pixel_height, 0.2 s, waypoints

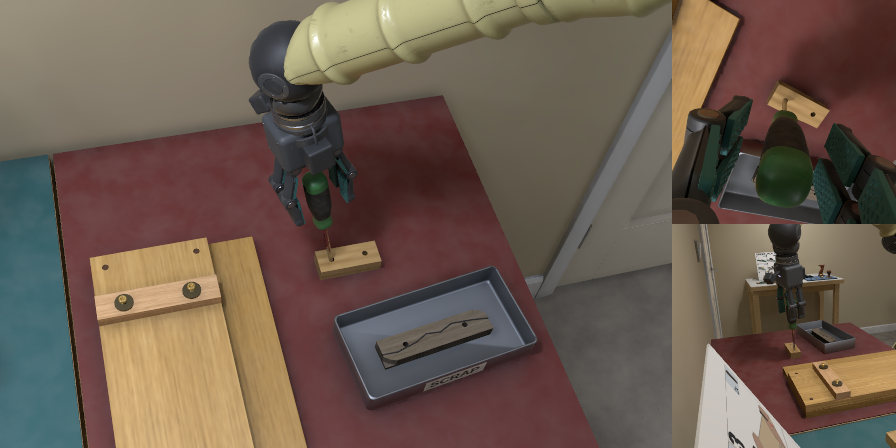R 50 927 688, 19 98 -4, 87 -15 47, 60. Base. Camera 1099, 7 82 57, 100 -8 0

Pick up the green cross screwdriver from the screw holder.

R315192172500500500460 B500500500
